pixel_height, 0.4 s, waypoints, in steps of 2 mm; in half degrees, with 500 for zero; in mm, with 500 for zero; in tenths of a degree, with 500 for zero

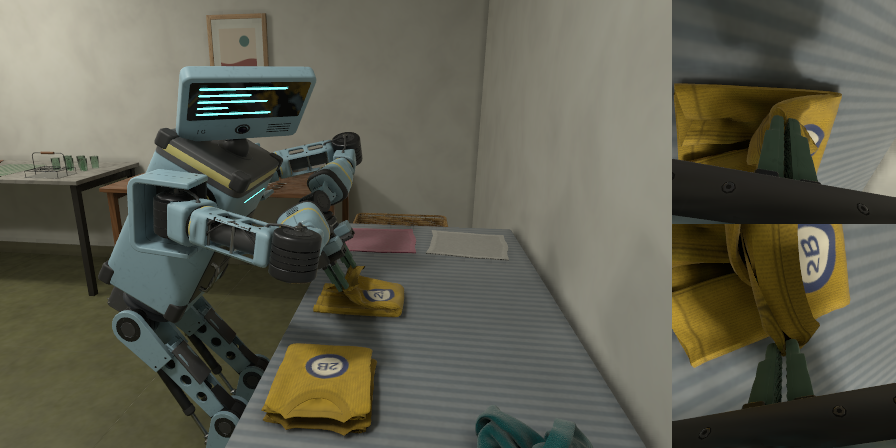R 11 522 1171, 50 86 -8, 85 -51 -13, 7. L 38 523 1322, 50 86 -8, 85 -51 -14, 4. Base. Camera 1388, 0 29 96, 100 1 0

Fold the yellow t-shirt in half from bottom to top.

R332298413498500491501 L342276412498500491497
